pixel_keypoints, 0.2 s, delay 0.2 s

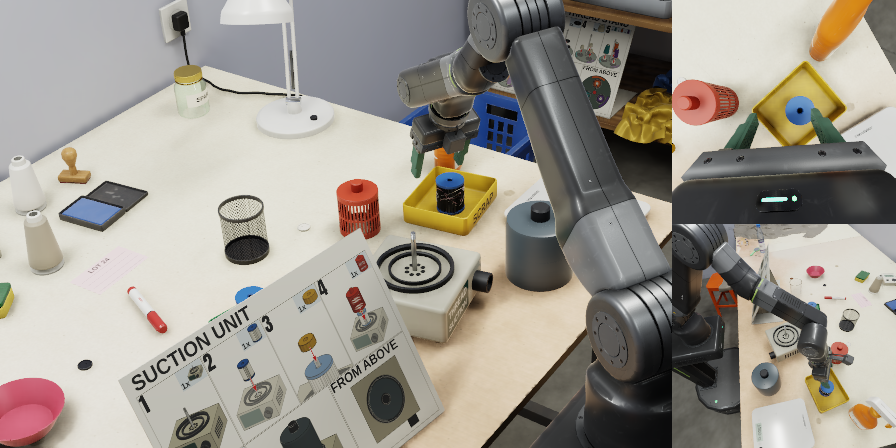R 183 -109 2016, -6 61 79, 91 -29 29, 76. Camera 1157, -8 -83 -56

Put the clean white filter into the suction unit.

R571353469538439466584412471
